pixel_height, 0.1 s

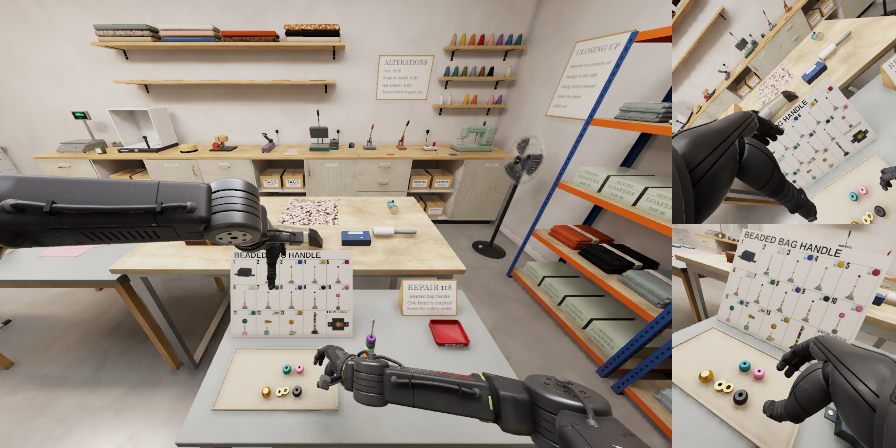R -42 620 302, -50 87 -6, -12 0 99, 38, tips 13 14 104, 20 64 105, 5 65 105, -8 34 55, -18 33 48. L -122 312 355, 0 100 0, 2 0 -100, 81, tips 13 10 103, 18 -89 104, 3 -90 105, -11 -90 102, -24 -88 86. Base. Camera 736, 0 51 86, 100 0 0

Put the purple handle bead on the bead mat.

R340362159500507500501t500500500m500501500r500500500l500500501 L276266424500500500500 B500500500
